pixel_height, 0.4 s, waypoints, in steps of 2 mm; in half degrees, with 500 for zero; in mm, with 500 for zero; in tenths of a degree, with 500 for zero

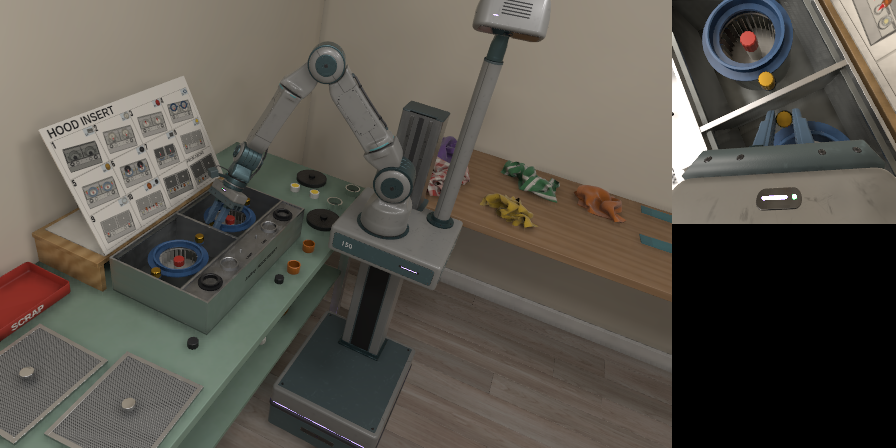R -223 892 1243, -35 86 -37, -72 1 70, 24. Base. Camera 1834, 9 56 83, 99 -16 0

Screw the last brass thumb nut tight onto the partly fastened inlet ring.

R212222471500500500515 B500500500
